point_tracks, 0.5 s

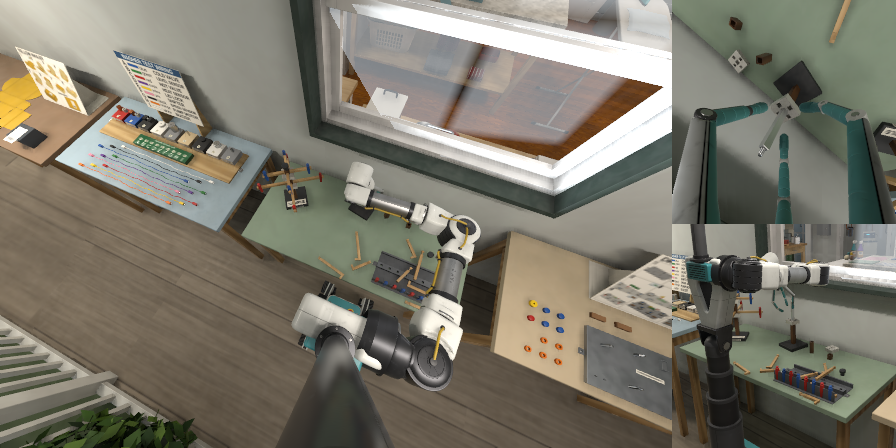R 145 -147 1052, 22 7 97, -96 -17 23, 56, tips 0 -35 199, 29 17 199, -30 18 199. Base. Camera 1179, 0 -38 -92
0: (363.6, 185.7, 0.935)
1: (374.1, 192.8, 1.043)
2: (358.0, 190.7, 1.061)
3: (0.000, -0.035, 0.199)
4: (0.029, 0.017, 0.199)
5: (-0.030, 0.018, 0.199)
base: (0.000, 0.000, 0.000)

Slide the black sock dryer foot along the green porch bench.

0: (347.3, 212.7, 1.086)
1: (363.3, 206.9, 1.169)
2: (351.1, 201.2, 1.190)
3: (0.000, -0.033, 0.199)
4: (0.029, 0.016, 0.200)
5: (-0.029, 0.017, 0.200)
